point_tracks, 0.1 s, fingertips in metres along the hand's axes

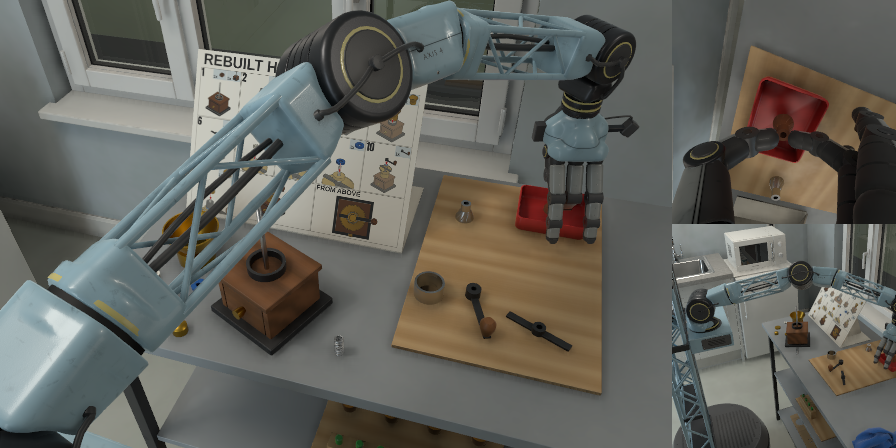R 391 -50 1111, 3 75 66, 0 66 -75, 10, tips 0 -19 158, 30 97 176, 0 15 160, -30 95 176. Base. Camera 769, -3 -75 -66
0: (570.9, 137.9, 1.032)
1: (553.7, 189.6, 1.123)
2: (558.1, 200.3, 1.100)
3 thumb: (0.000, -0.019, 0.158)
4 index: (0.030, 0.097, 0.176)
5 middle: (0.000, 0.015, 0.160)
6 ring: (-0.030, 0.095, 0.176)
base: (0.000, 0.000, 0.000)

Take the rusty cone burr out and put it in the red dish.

0: (569.6, 143.1, 1.039)
1: (553.3, 195.8, 1.126)
2: (556.2, 202.9, 1.111)
3 thumb: (0.000, -0.014, 0.156)
4 index: (0.030, 0.098, 0.176)
5 middle: (0.000, 0.007, 0.156)
6 ring: (-0.030, 0.095, 0.177)
